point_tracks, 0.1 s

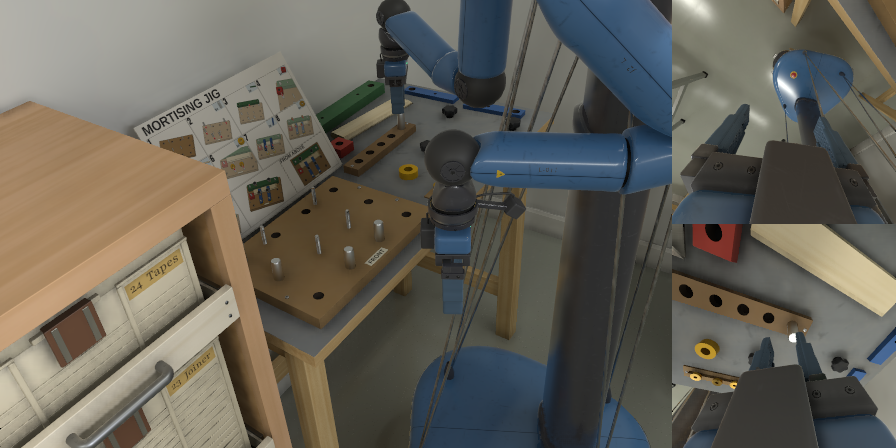R 154 -294 1587, 10 81 58, 14 -58 80, 34. L 180 91 994, 11 81 58, 15 -59 79, 94. Base. Camera 1596, -11 -81 -58
0: (394.9, 57.2, 1.518)
1: (396.6, 108.7, 1.566)
2: (398.0, 99.2, 1.609)
10: (451.7, 219.0, 0.924)
11: (451.9, 258.4, 1.039)
12: (451.7, 307.6, 0.949)
base: (0.000, 0.000, 0.000)

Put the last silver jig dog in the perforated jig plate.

0: (396.5, 55.6, 1.528)
1: (398.4, 106.7, 1.577)
2: (399.7, 97.1, 1.619)
10: (451.6, 219.2, 0.923)
11: (451.8, 258.7, 1.038)
12: (451.7, 307.9, 0.948)
